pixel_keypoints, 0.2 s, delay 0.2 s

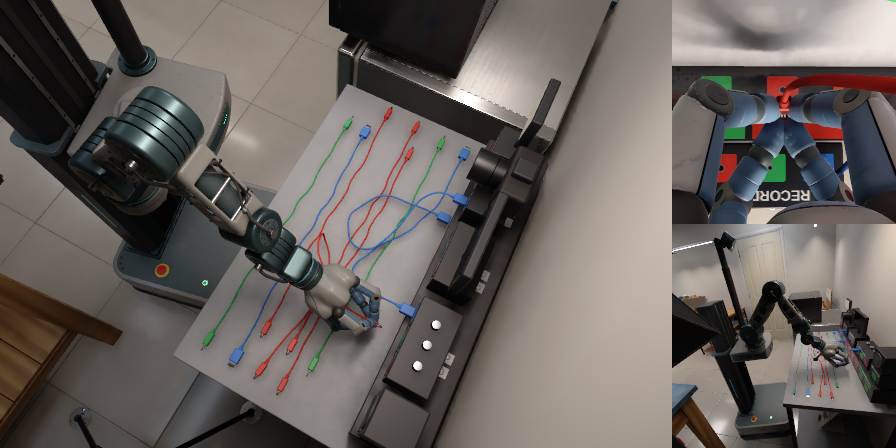R 67 188 967, 69 57 44, 72 -61 -34, 5, tips 0 -16 155, 17 0 155, 0 8 151, -8 0 152. Base. Camera 1035, 2 -38 -93

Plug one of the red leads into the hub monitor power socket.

R491595502529644501536637504t500514493i477500486m500487492r513500491 B500500500
